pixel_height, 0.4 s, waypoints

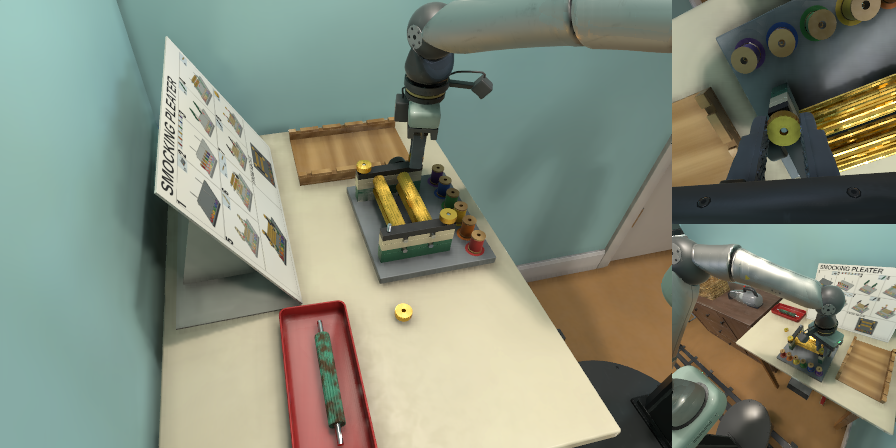R 137 513 681, -1 100 0, -10 0 -99, 24. Camera 612, -1 71 71, 100 1 0

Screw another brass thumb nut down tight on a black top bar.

R416155100501398500511
